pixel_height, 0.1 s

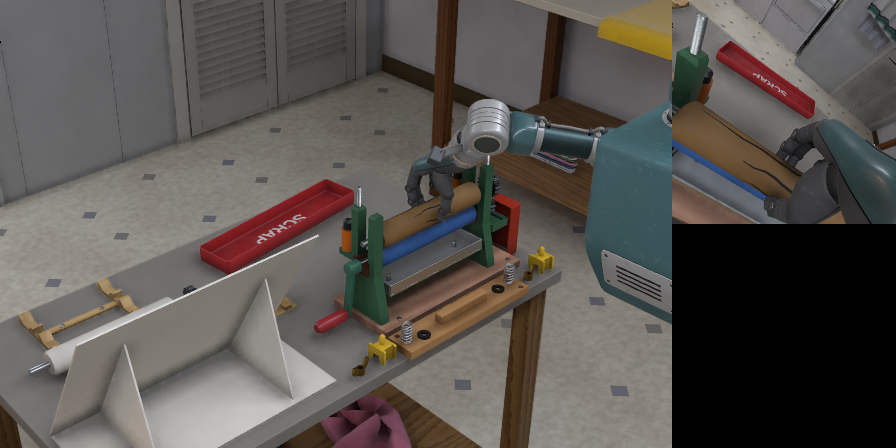R 162 942 1628, -1 100 0, -66 -1 75, 37, tips 15 20 124, 24 73 125, 6 72 125, -10 40 59, -21 40 54. Base. Camera 1116, 0 51 86, 100 1 0

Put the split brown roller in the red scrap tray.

R430206179500500500485t504538486i498480495m499479492r500501499l500500499 B500500500
